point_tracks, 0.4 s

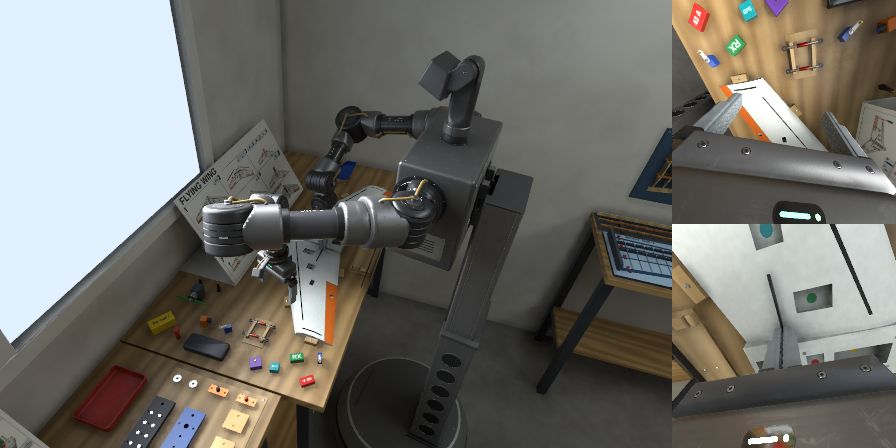R -49 85 1621, -4 78 62, -95 -22 22, 2. L -168 187 1258, -4 78 62, -75 -44 50, 110. Base. Camera 1116, 4 -78 -62
0: (322.6, 220.6, 1.547)
1: (324.6, 246.4, 1.619)
2: (319.1, 245.0, 1.624)
10: (275.4, 256.9, 1.184)
11: (262.3, 276.1, 1.291)
12: (292.8, 298.9, 1.226)
base: (0.000, 0.000, 0.000)

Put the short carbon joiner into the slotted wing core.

0: (322.5, 220.6, 1.546)
1: (326.0, 246.7, 1.617)
2: (317.7, 244.7, 1.625)
10: (275.3, 257.0, 1.184)
11: (262.3, 276.2, 1.291)
12: (292.7, 299.0, 1.226)
